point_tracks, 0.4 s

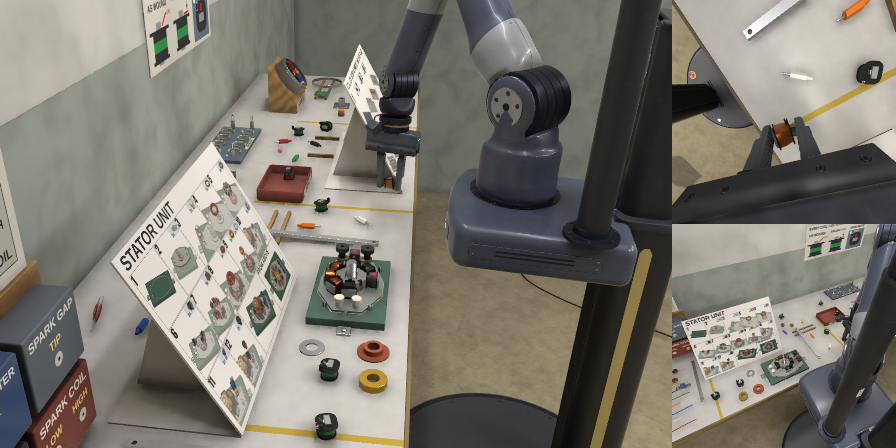R 118 -91 1500, -7 94 35, -94 -18 30, 30. Base. Camera 1483, 2 -89 -46
0: (393.3, 129.1, 1.458)
1: (399.1, 183.9, 1.492)
2: (377.4, 180.4, 1.507)
base: (0.000, 0.000, 0.000)

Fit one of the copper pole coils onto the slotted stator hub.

0: (410.3, 128.2, 1.487)
1: (395.7, 181.8, 1.492)
2: (381.9, 174.7, 1.524)
